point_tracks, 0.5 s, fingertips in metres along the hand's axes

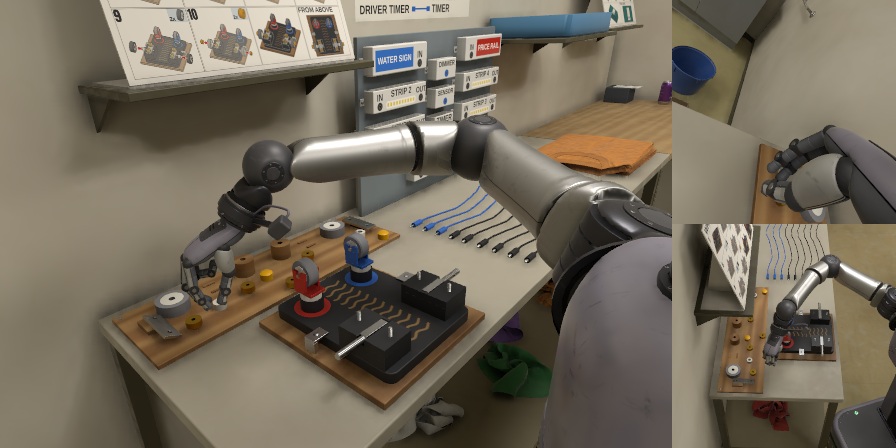R -170 104 629, 4 92 39, -97 14 -22, 6, tips 13 30 105, 20 49 106, 5 49 105, -8 34 56. Base. Camera 426, -5 -91 -40
0: (199.0, 218.2, 0.581)
1: (222.6, 295.9, 0.632)
2: (203.4, 299.2, 0.626)
3 thumb: (0.013, 0.030, 0.105)
4 index: (0.020, 0.049, 0.106)
5 middle: (0.005, 0.049, 0.105)
6 ring: (-0.008, 0.034, 0.056)
base: (0.000, 0.000, 0.000)

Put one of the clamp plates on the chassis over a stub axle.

0: (186.1, 216.0, 0.594)
1: (214.1, 294.5, 0.638)
2: (185.4, 296.3, 0.637)
3 thumb: (0.013, 0.022, 0.105)
4 index: (0.020, 0.056, 0.106)
5 middle: (0.005, 0.056, 0.105)
